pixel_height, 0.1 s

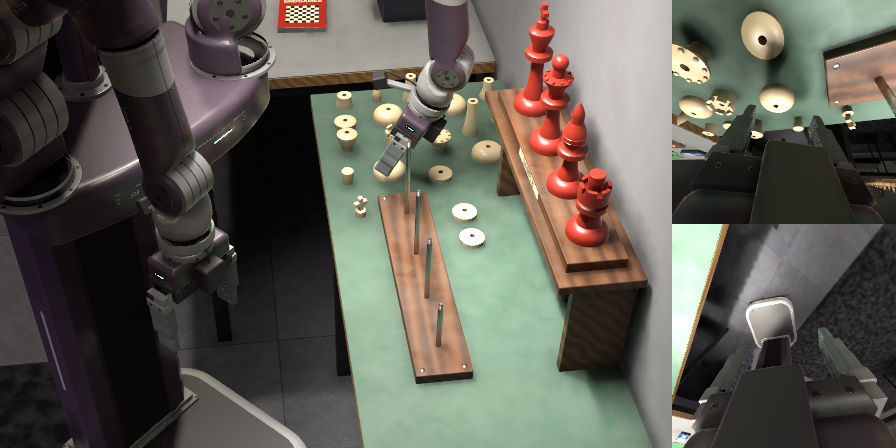R -196 961 911, 0 100 0, -64 0 -77, 94. L 78 1104 1431, -39 91 17, -41 -1 -91, 77. Base. Camera 1163, -1 66 75, 100 2 0

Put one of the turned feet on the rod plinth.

R197315202 L393154055501500499500 B500500500
